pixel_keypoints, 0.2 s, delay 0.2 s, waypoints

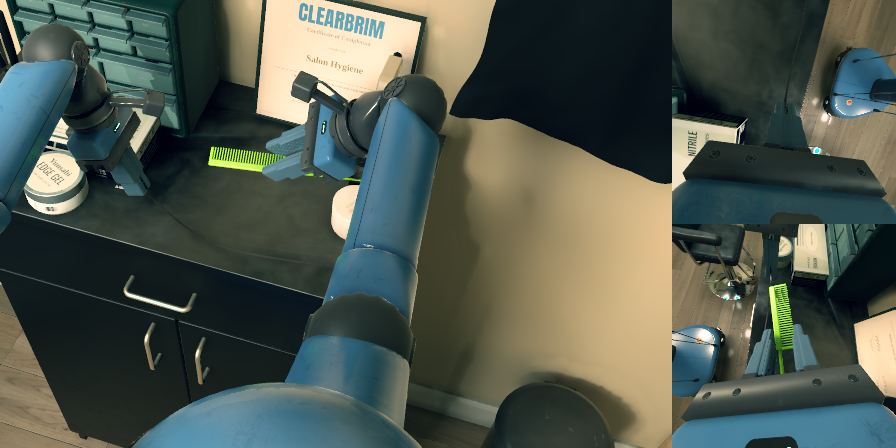R -76 -84 1037, -73 21 65, 10 -91 41, 26. L -280 -56 1109, 25 65 72, -24 76 -61, 2. Camera 935, 6 -62 -78

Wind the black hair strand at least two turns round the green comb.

R509364499440413504442393494 L246349450316441440321418443
